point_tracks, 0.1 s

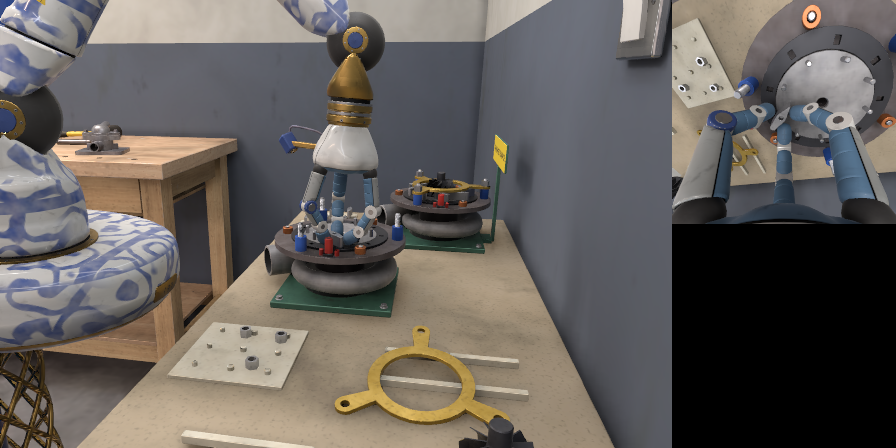R 3 13 712, -9 97 24, 83 -6 56, 19, tips 0 -21 146, 14 8 145, -13 8 145. Base. Camera 317, 1 -96 -28
0: (345.3, 145.7, 0.684)
1: (325.5, 233.3, 0.701)
2: (348.6, 231.3, 0.723)
3: (0.000, -0.021, 0.146)
4: (0.014, 0.008, 0.145)
5: (-0.013, 0.008, 0.145)
base: (0.000, 0.000, 0.000)

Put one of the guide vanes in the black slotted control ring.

0: (345.3, 145.6, 0.684)
1: (323.9, 233.4, 0.700)
2: (350.2, 231.0, 0.725)
3: (0.000, -0.022, 0.147)
4: (0.018, 0.010, 0.146)
5: (-0.017, 0.010, 0.146)
